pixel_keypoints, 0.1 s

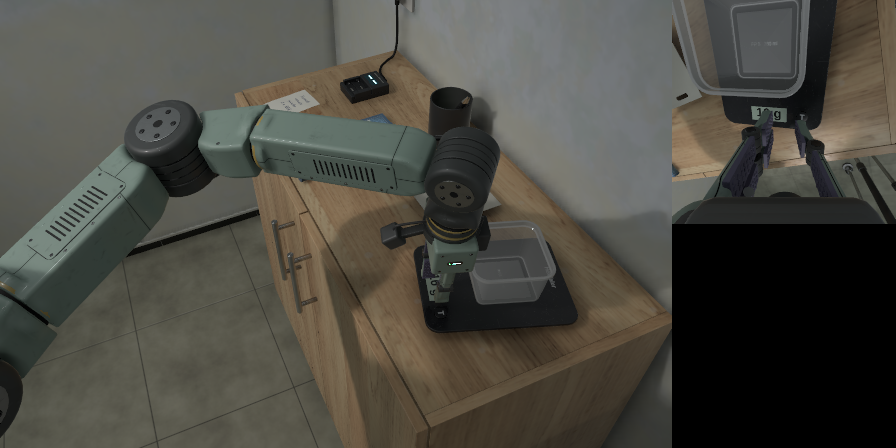R 147 80 820, 5 56 83, 5 82 -56, 28. Camera 714, -6 -71 -70

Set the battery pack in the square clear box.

R610508506599556505604600505
